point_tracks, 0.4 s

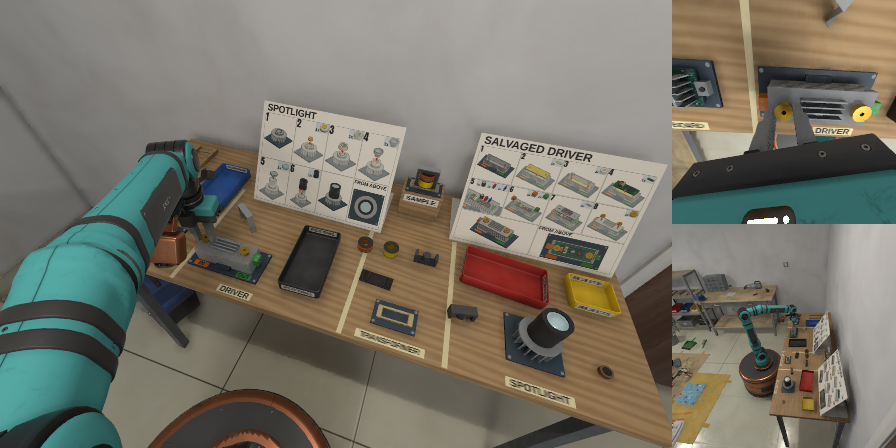R -333 30 779, -2 69 73, 100 4 -1, 25. Base. Camera 674, 2 -69 -73
0: (188.6, 199.6, 0.692)
1: (195.2, 234.3, 0.779)
2: (212.6, 235.1, 0.779)
base: (0.000, 0.000, 0.000)

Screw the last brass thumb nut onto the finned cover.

0: (189.0, 200.8, 0.695)
1: (200.4, 235.2, 0.782)
2: (208.0, 236.2, 0.781)
